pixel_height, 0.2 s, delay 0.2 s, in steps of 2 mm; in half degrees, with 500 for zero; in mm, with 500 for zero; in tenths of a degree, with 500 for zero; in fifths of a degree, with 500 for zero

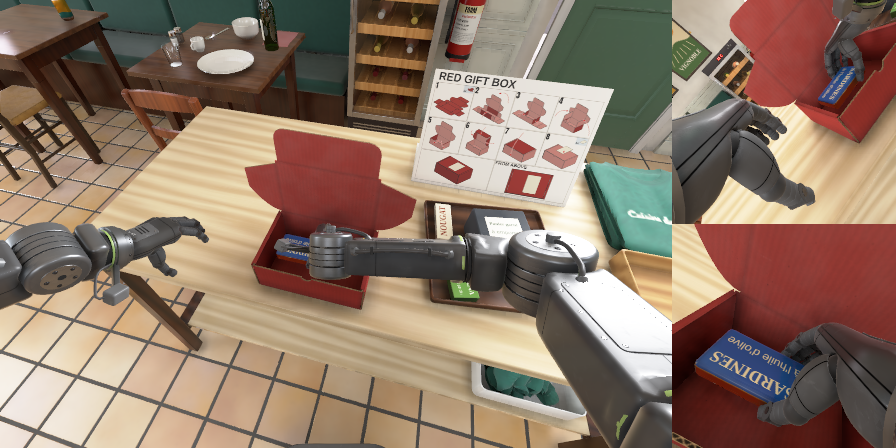R -48 570 390, -31 95 10, 26 -2 96, 54, tips 12 7 104, 18 74 105, 3 74 105, -10 74 102, -23 70 92. L -271 477 322, 13 97 20, -55 24 -80, 66, tips 13 0 104, 17 -78 105, 4 -79 105, -10 -79 102, -23 -80 90. Base. Head 0 50. Camera 1418, 0 77 64, 100 0 0

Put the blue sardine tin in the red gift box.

R315264399500500500485t501532493i500481499m500490499r500496500l500501500 L186253470500500500501t500499500m500500500r500500500l500501500 B500500500
